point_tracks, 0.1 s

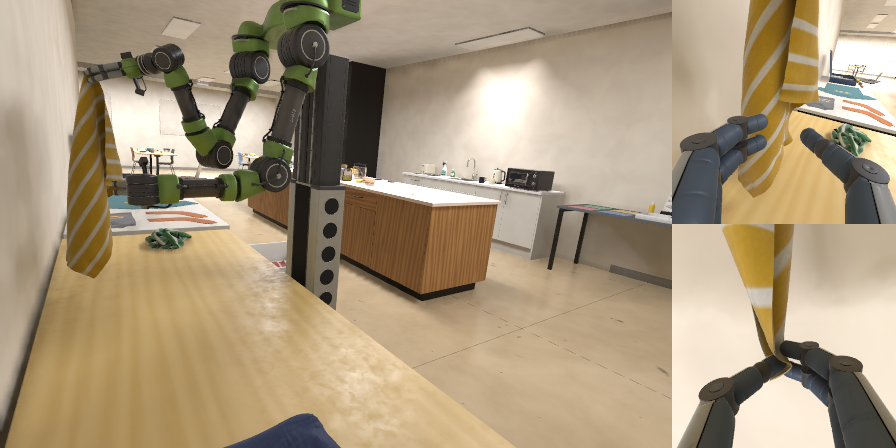R -739 -444 1110, -84 37 -39, 48 22 -85, 0, tips 0 -6 142, 12 5 145, -12 5 144. L -621 -111 1103, -82 -7 57, 58 -13 81, 32, tips 0 25 146, 12 -24 147, -12 -24 146. Base. Camera 1309, 7 -98 -21
0: (131.7, 67.2, 1.157)
1: (89.8, 75.8, 1.119)
2: (89.3, 75.0, 1.102)
3: (0.000, -0.006, 0.142)
4: (0.012, 0.005, 0.145)
5: (-0.012, 0.005, 0.144)
10: (148.3, 186.7, 1.034)
11: (136.1, 185.6, 1.124)
12: (118.1, 186.5, 1.082)
13: (0.000, 0.025, 0.146)
14: (0.012, -0.024, 0.147)
15: (-0.012, -0.024, 0.146)
base: (0.000, 0.000, 0.000)

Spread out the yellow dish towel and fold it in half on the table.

0: (131.8, 67.7, 1.168)
1: (89.8, 75.7, 1.119)
2: (90.2, 75.1, 1.103)
3: (0.000, 0.013, 0.131)
4: (0.012, -0.011, 0.137)
5: (-0.012, -0.011, 0.137)
10: (148.4, 185.3, 1.039)
11: (135.6, 184.3, 1.128)
12: (117.8, 185.0, 1.086)
13: (0.000, 0.026, 0.146)
15: (-0.012, -0.025, 0.146)
